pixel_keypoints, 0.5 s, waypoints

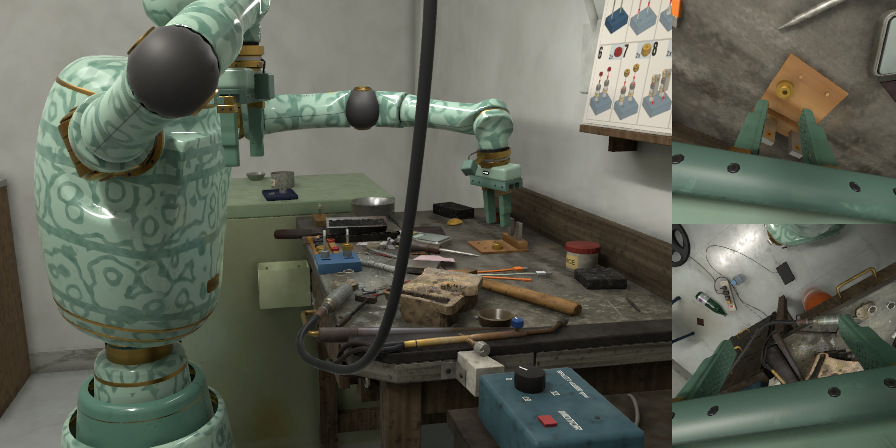R -133 -104 975, 2 98 22, 17 -22 96, 110. L 345 -10 1412, 13 95 28, -47 -19 86, 34. Base. Camera 376, -2 -98 -22

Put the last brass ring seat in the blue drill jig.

R404268500 L654446507650522507667530507 B500500500
